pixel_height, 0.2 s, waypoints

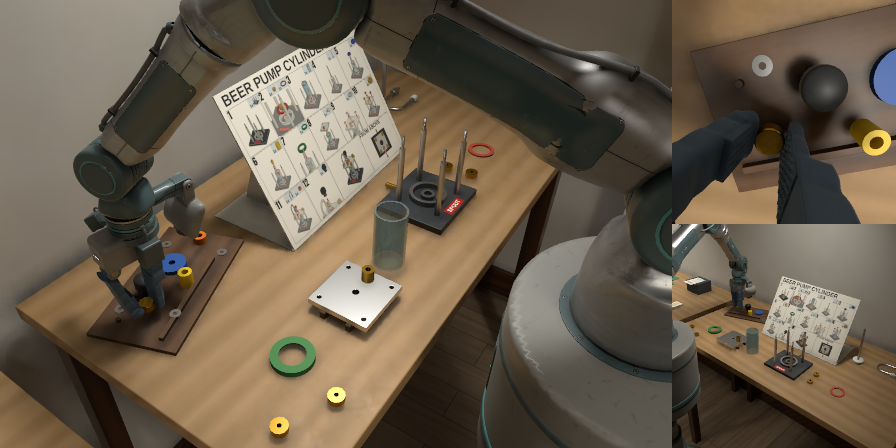R -285 653 636, 0 100 0, 69 0 73, 22. Base. Camera 695, 0 62 78, 100 0 0

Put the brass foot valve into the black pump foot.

R174275069500512499494 B500500500
